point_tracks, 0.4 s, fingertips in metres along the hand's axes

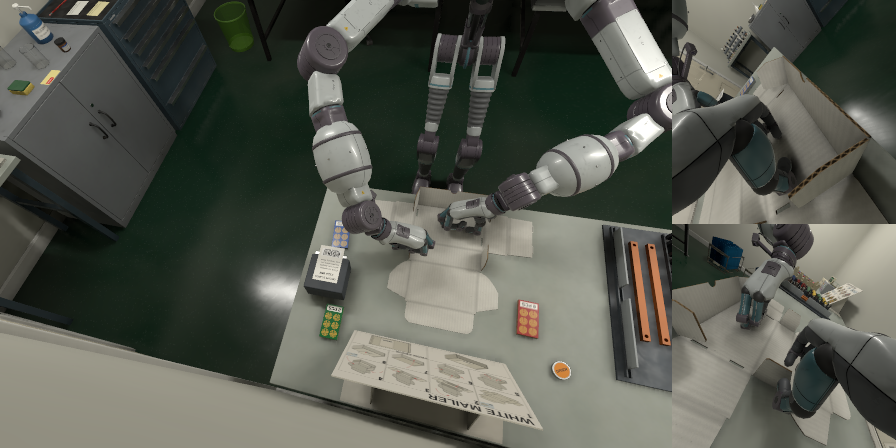R 238 80 1122, 25 47 84, 94 9 -33, 13, tips 24 34 133, 26 80 135, 9 54 93. L 401 24 1178, 5 66 75, 96 17 -21, 22, tips 24 -28 132, 25 -87 132, 8 -54 91. Base. Camera 1094, -12 -46 -88
0: (408.2, 231.1, 1.021)
1: (406.0, 248.0, 1.128)
2: (416.7, 249.2, 1.117)
3 thumb: (0.024, 0.034, 0.133)
4 index: (0.026, 0.080, 0.135)
5 middle: (0.009, 0.054, 0.093)
10: (465.5, 204.8, 1.088)
11: (463.9, 231.5, 1.173)
12: (450.5, 229.2, 1.182)
13 thumb: (0.024, -0.028, 0.132)
14 index: (0.025, -0.087, 0.132)
15 middle: (0.008, -0.054, 0.091)
base: (0.000, 0.000, 0.000)

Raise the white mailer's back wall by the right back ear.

0: (407.9, 232.4, 1.023)
1: (406.5, 249.1, 1.129)
2: (415.5, 250.1, 1.120)
3 thumb: (0.024, 0.039, 0.132)
4 index: (0.026, 0.076, 0.134)
5 middle: (0.009, 0.054, 0.090)
10: (465.0, 207.5, 1.103)
11: (464.0, 233.7, 1.188)
12: (449.9, 231.2, 1.198)
13 thumb: (0.024, -0.027, 0.134)
14 index: (0.025, -0.090, 0.135)
